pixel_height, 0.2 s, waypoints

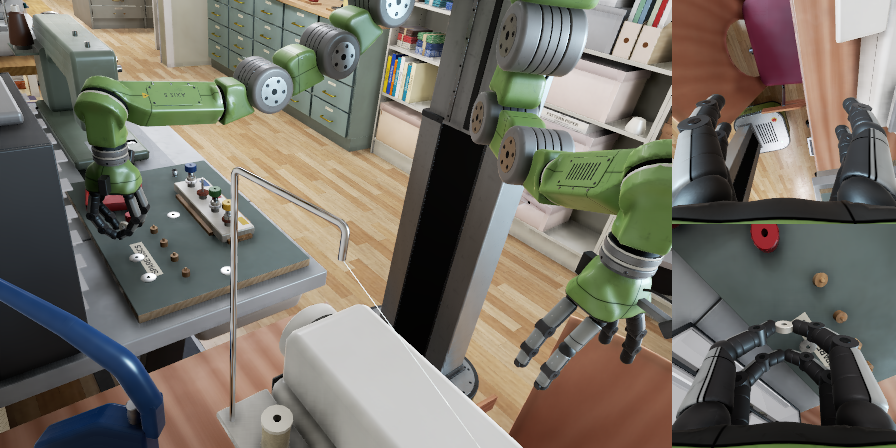R -361 562 823, 0 100 0, 100 0 2, 14, tips 19 -14 147, 18 15 146, -18 6 142, -18 -6 142. L 366 444 458, 0 100 0, -93 0 -38, 126, tips 18 74 147, 18 -74 147, -18 -74 147, -18 74 147. Base. Camera 625, 6 52 85, 99 -12 0

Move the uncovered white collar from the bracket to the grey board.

R122229060500554500486t500513495i500481492m500493497r500507497 L576356181 B500500500
